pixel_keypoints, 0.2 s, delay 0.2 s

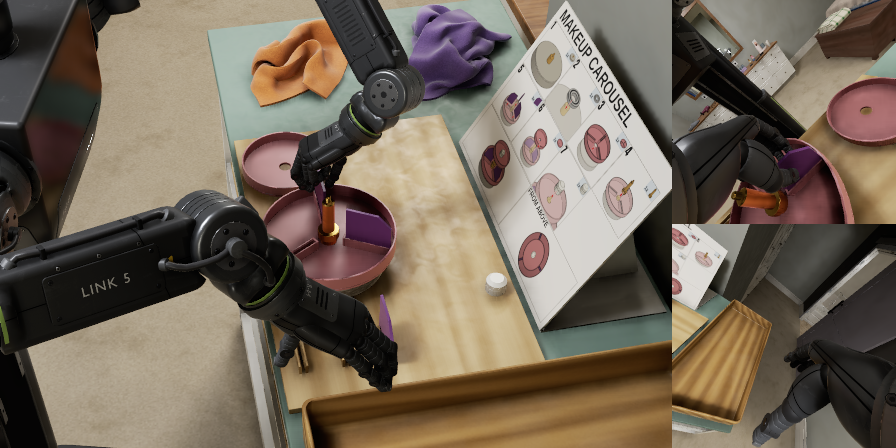R -2 131 1045, 0 71 70, 100 6 -5, 81, tips 13 -10 103, 18 89 104, 3 90 105, -11 90 102, -24 88 86. L -24 -63 1619, -4 71 71, 100 -4 9, 15, tips 12 -25 104, 20 -53 105, 4 -53 105, -8 -35 52, -18 -33 46. Base. Camera 1205, 0 -71 -70

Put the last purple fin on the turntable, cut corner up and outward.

R496576500444698500549708500 L486310479498405481470410479t500502500i500498500m501498500r500500502l500500501 B500500500
